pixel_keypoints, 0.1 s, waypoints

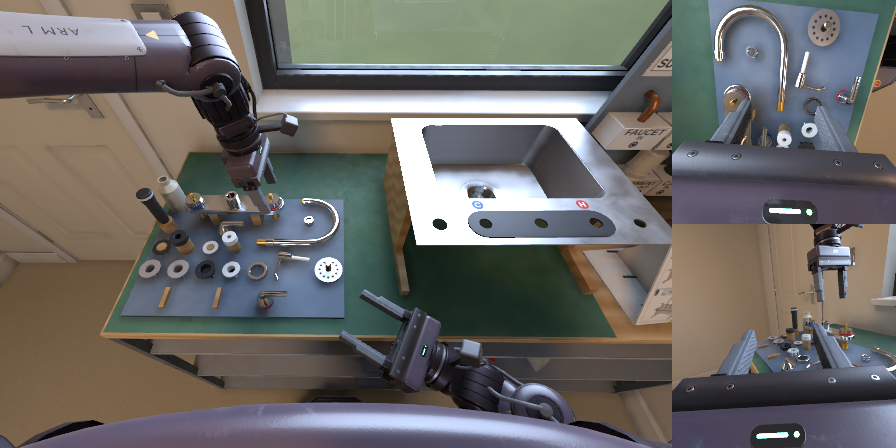R 35 149 462, -86 -49 13, 48 -70 53, 65. L -141 -64 591, 14 59 79, -1 80 -60, 73. Base. Head 0 53. Camera 645, 0 -60 -80

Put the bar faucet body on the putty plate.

R588698500 L373383669395466650403423637 B500500500 E501497
